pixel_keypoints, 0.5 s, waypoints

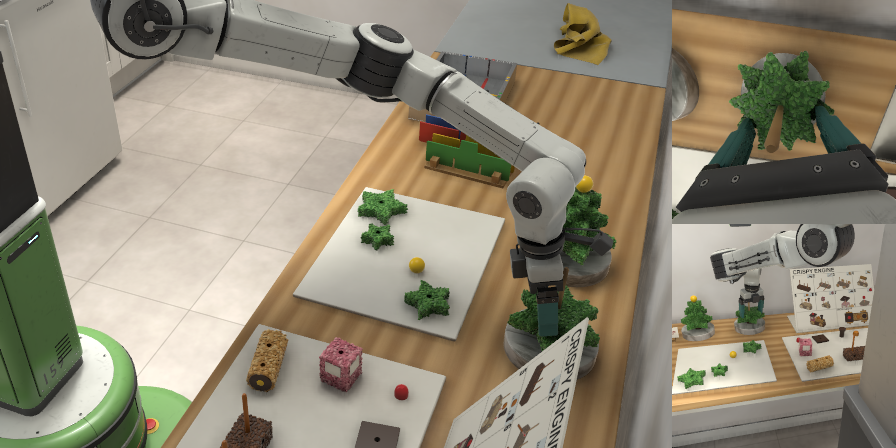R 331 133 1297, 17 80 58, -6 59 -80, 85. Base. Camera 971, 0 -80 -60

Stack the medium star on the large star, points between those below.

R704437455700503460713566457 B500500500
